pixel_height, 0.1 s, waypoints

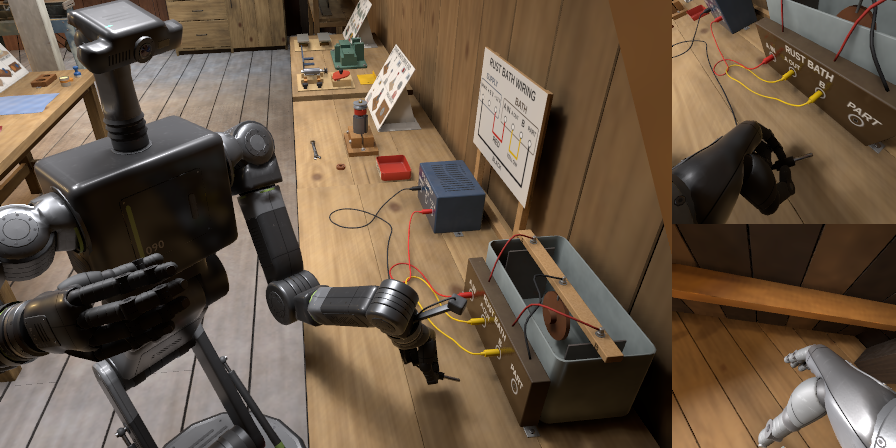R -192 319 413, 84 -9 53, 45 -43 -78, 96, tips 15 -12 123, 21 106 124, 4 106 125, -13 107 122, -28 104 102. L 164 772 641, 27 88 -39, -20 -34 -92, 2, tips 17 -34 106, 18 -57 108, 6 -45 62, -10 -43 55, -22 -42 50. Base. Camera 840, -2 55 84, 100 3 0

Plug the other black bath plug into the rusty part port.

R159266521500500500500 L435377068500500500498t501492496i502509494m500500500r500500501l500500500 B506493483
